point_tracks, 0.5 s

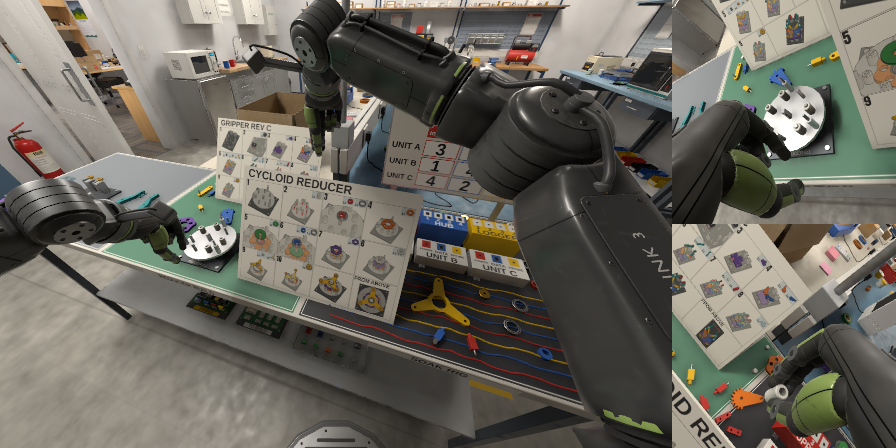R -41 -178 513, 0 75 66, -5 -66 75, 7, tips 15 34 124, 24 56 126, 6 56 125, -10 42 58, -22 41 53. L -343 60 488, 0 74 67, 13 66 -74, 12, tips 15 -28 125, 15 -66 126, 6 -44 74, -10 -40 66, -21 -39 59. Base. Head 0 41. Camera 1400, 0 -75 -66
0: (313.7, 84.6, 0.435)
1: (317.1, 147.8, 0.503)
2: (317.2, 143.0, 0.524)
3: (0.015, 0.034, 0.124)
4: (0.024, 0.056, 0.126)
5: (0.006, 0.056, 0.125)
6: (-0.010, 0.042, 0.058)
7: (-0.022, 0.041, 0.053)
10: (146.4, 206.7, 0.408)
11: (174.5, 256.0, 0.476)
12: (180.1, 245.1, 0.500)
13: (0.015, -0.028, 0.125)
14: (0.015, -0.066, 0.126)
15: (0.006, -0.044, 0.074)
16: (-0.010, -0.040, 0.066)
17: (-0.021, -0.039, 0.059)
base: (0.000, 0.000, 0.000)
head: (0.001, 0.721)

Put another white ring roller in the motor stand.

0: (306.4, 81.7, 0.432)
1: (310.8, 144.8, 0.504)
2: (311.0, 141.4, 0.519)
3: (0.016, 0.040, 0.122)
4: (0.023, 0.053, 0.124)
5: (0.006, 0.053, 0.124)
6: (-0.010, 0.043, 0.058)
10: (147.1, 206.6, 0.408)
11: (175.0, 255.8, 0.476)
12: (180.5, 245.0, 0.499)
14: (0.015, -0.065, 0.126)
15: (0.006, -0.044, 0.073)
head: (0.003, 0.720)
